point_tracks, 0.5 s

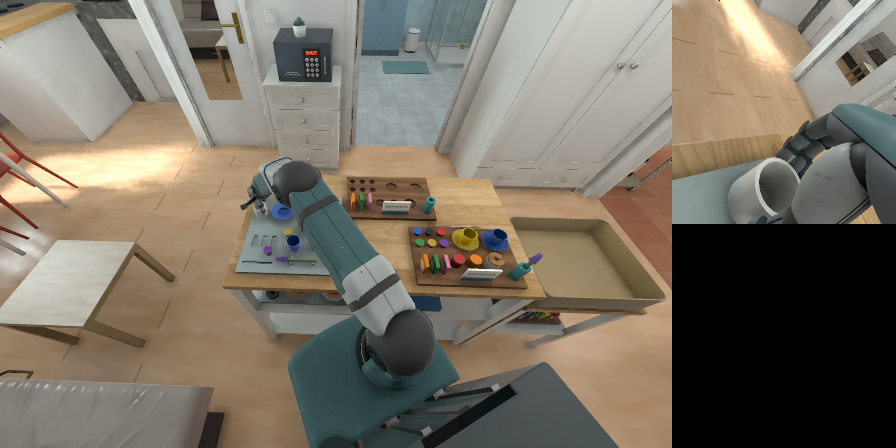R -318 -73 1040, -1 59 80, -57 -66 48, 57, tips 15 11 124, 21 83 125, 4 83 126. Base. Head -24 53. Camera 1644, 0 -61 -80
0: (250.9, 184.5, 0.943)
1: (262.3, 211.3, 1.021)
2: (254.4, 199.6, 1.058)
3: (0.015, 0.011, 0.124)
4: (0.021, 0.083, 0.125)
5: (0.004, 0.083, 0.126)
base: (0.000, 0.000, 0.000)
head: (-0.416, 0.920)

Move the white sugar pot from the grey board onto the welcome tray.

0: (250.9, 184.6, 0.943)
1: (261.6, 210.2, 1.025)
2: (255.2, 200.7, 1.055)
3: (0.015, 0.017, 0.124)
4: (0.021, 0.078, 0.125)
5: (0.004, 0.073, 0.126)
